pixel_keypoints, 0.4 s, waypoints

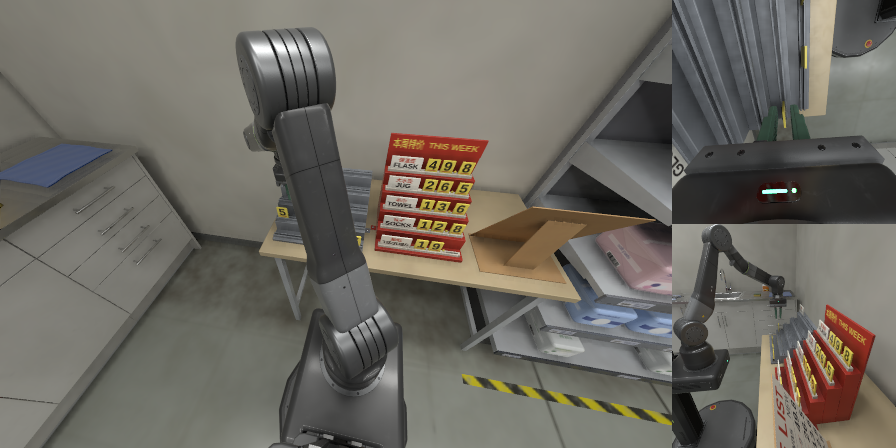R -155 -105 796, 0 69 72, -17 71 -68, 18. Base. Camera 702, 0 -69 -73

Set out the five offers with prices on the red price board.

R437422552445459546442469547 B500500500
